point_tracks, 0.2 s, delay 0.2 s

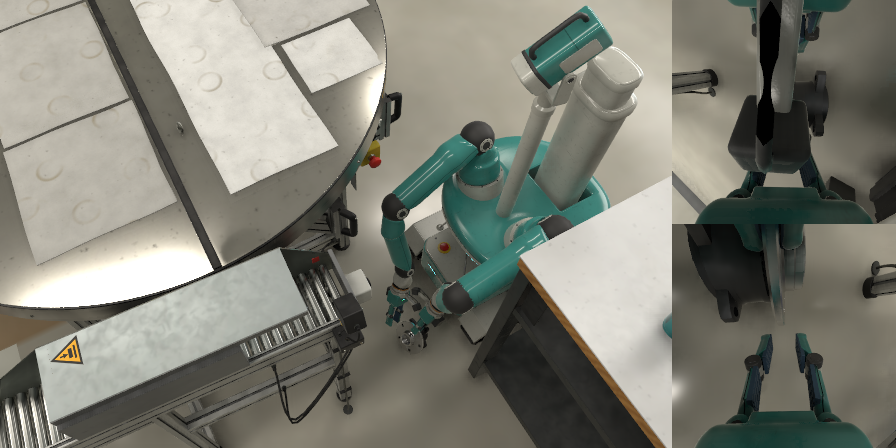R 213 356 2246, -13 87 48, -74 24 -63, 30. L 291 377 2167, -37 64 67, 73 -24 64, 8. Camera 2212, -5 -49 -87
0: (398.0, 292.6, 2.188)
1: (396.7, 316.5, 2.262)
2: (387.6, 321.1, 2.231)
10: (432.1, 310.0, 2.087)
11: (418.5, 326.7, 2.176)
12: (413.5, 329.5, 2.158)

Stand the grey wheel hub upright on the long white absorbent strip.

0: (399.6, 300.0, 2.194)
1: (399.4, 325.5, 2.257)
2: (392.0, 329.4, 2.231)
10: (432.6, 309.1, 2.082)
11: (418.3, 326.4, 2.169)
12: (414.6, 328.4, 2.156)
